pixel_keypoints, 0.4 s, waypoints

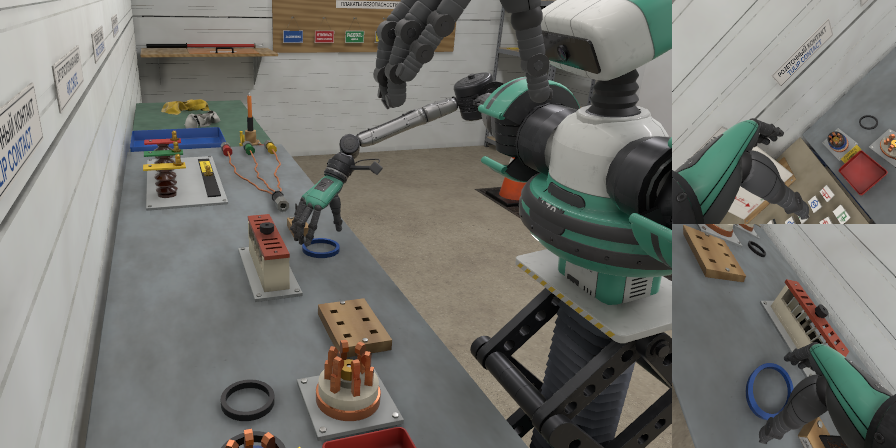R -33 24 1362, -3 92 38, -68 26 -69, 96, tips 15 -12 123, 21 104 125, 4 106 125, -13 107 122, -28 105 102. L 98 -104 423, -2 92 39, 99 -3 12, 96, tips 15 12 123, 21 -106 124, 4 -106 125, -13 -107 122, -28 -104 102. Base. Camera 591, 2 -92 -39

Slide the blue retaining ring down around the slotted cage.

R487460505500520502470538507t500510501i500491500m500490500r500491500l501493504 L648090500 B500500500
